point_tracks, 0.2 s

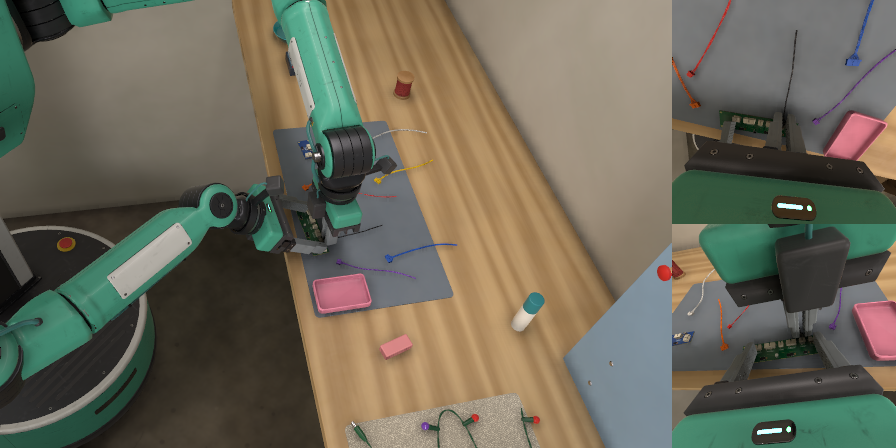R -46 4 1071, 74 15 66, 33 77 -55, 85. L -11 19 1062, -12 61 79, 34 77 -54, 7. Camera 870, 10 -60 -79
0: (253.7, 214.9, 0.992)
1: (300.5, 203.4, 1.100)
2: (318.6, 248.8, 1.043)
10: (337.0, 189.8, 0.967)
11: (331.2, 239.8, 1.054)
12: (326.1, 228.0, 1.069)

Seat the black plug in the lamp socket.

0: (254.5, 217.9, 0.998)
1: (300.4, 206.9, 1.106)
2: (318.2, 252.2, 1.049)
10: (340.8, 185.0, 0.958)
11: (334.3, 235.3, 1.045)
12: (329.6, 224.5, 1.059)
